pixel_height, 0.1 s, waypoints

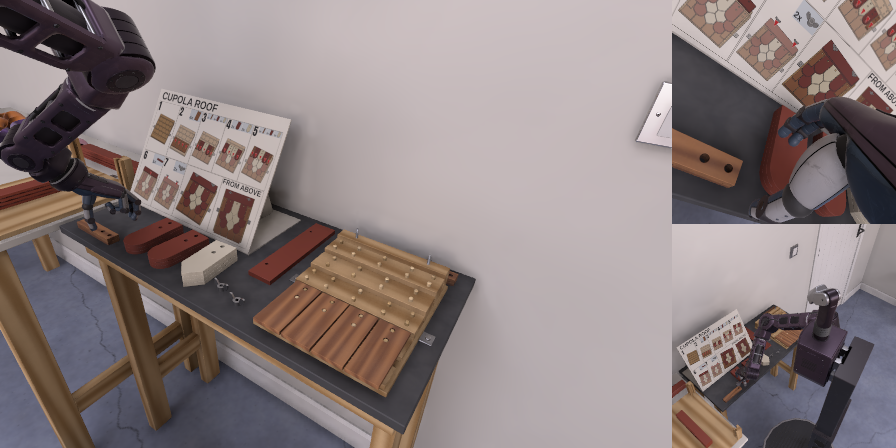R -439 412 682, 1 100 -1, 71 0 70, 63, tips 12 2 105, 20 77 105, 5 77 105, -8 34 56, -18 33 50. Base. Camera 475, 3 50 87, 100 -6 0

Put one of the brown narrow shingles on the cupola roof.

R088211054500476501501t500500500i500500500m501500500l500500500 B500500500
